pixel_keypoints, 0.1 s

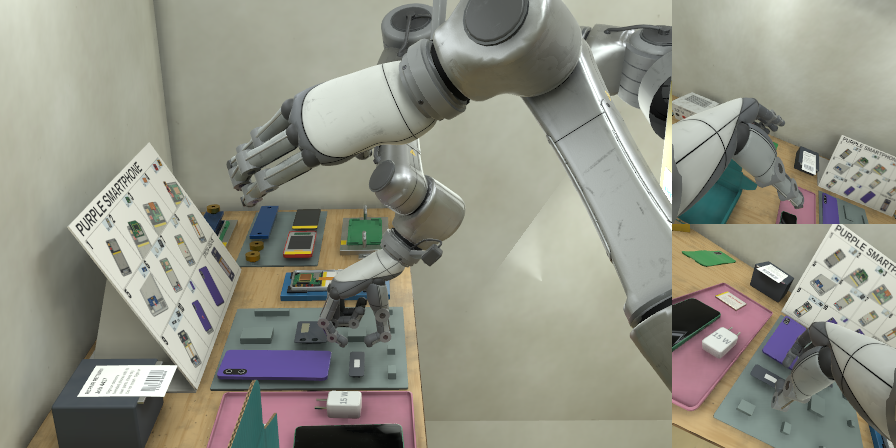R 30 179 1216, 0 97 25, -100 -1 4, 12, tips 16 31 122, 18 71 124, 7 47 80, -11 43 71. L -30 -63 748, -31 33 89, 88 -24 40, 104, tips 9 10 133, 25 -112 135, 7 -113 135, -11 -113 131. Base. Camera 653, -4 -93 -36

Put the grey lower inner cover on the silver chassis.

R520566500528680500510679500t500500499i500500500m500500500r500500501 L508304500 B500500500
